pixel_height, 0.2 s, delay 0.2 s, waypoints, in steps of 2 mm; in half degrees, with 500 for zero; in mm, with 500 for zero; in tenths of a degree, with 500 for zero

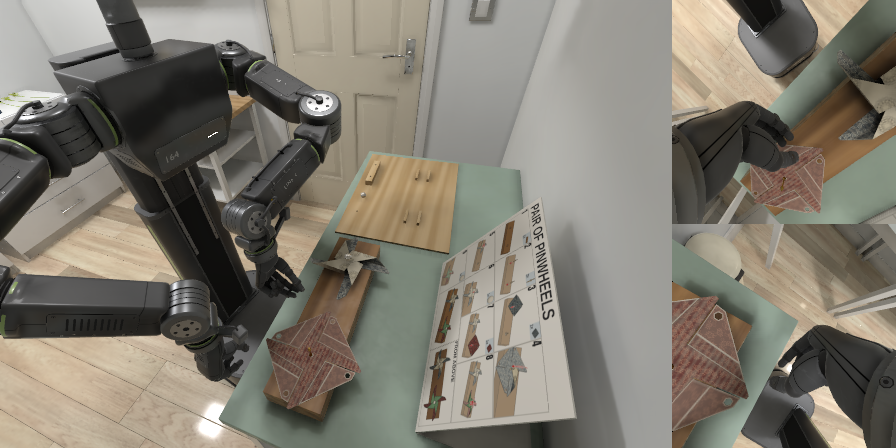R -227 599 281, 32 80 51, -42 61 -68, 8, tips 12 25 104, 13 53 106, 5 37 62, -8 34 55, -18 33 50. L -123 558 407, 68 65 -33, 61 -76 -23, 15, tips 13 -26 105, 20 -53 105, 5 -53 105, -8 -34 55, -18 -33 50. Base. Camera 1438, -4 67 74, 100 6 0

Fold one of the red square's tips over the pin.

R241355420500500500499t500500500i500501500m500499501r500500500l500500500 L300287442507454526501t500500500i500500500r500500500l500500500 B500500500
